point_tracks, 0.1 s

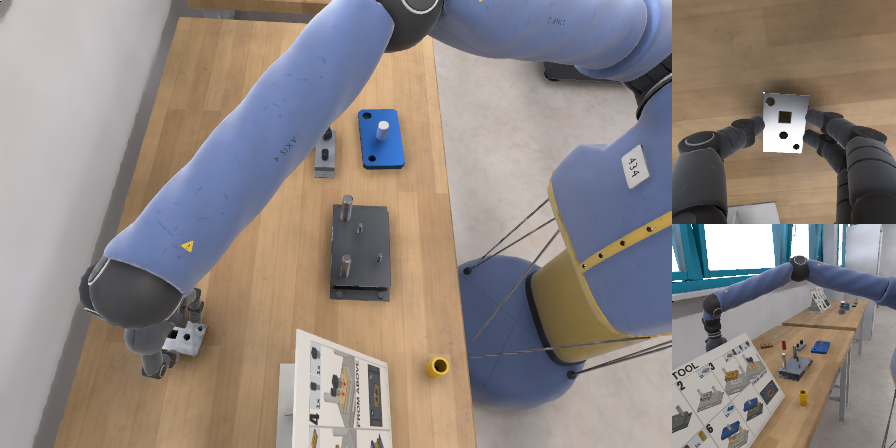R -277 195 751, -4 45 89, 20 -87 45, 50, tips 0 -36 176, 15 36 178, -15 36 178. Base. Camera 801, 4 -46 -89
0: (154.6, 316.7, 0.644)
1: (170.2, 354.0, 0.736)
2: (184.5, 314.8, 0.767)
3: (0.000, -0.036, 0.176)
4: (0.015, 0.036, 0.178)
5: (-0.015, 0.036, 0.178)
base: (0.000, 0.000, 0.000)

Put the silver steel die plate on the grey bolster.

0: (148.9, 311.9, 0.620)
1: (167.3, 346.7, 0.715)
2: (179.1, 314.8, 0.739)
3: (0.000, -0.008, 0.167)
4: (0.015, 0.013, 0.172)
5: (-0.015, 0.013, 0.172)
